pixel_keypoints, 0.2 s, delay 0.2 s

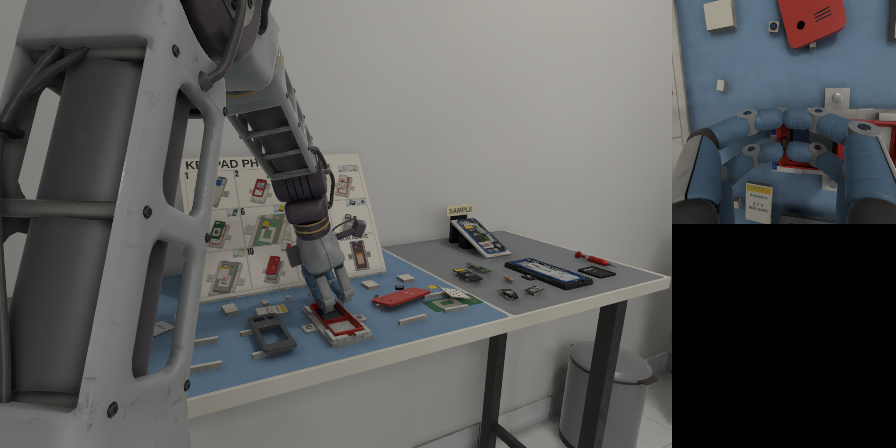R -8 140 728, 19 86 48, 41 37 -83, 0, tips 18 -7 130, 18 7 129, -18 9 131, -18 -9 130. Base. Camera 323, 0 -97 -23

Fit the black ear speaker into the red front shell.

R481531499491607503497619495t500495501i500506501m500503500r500497500 B500500500
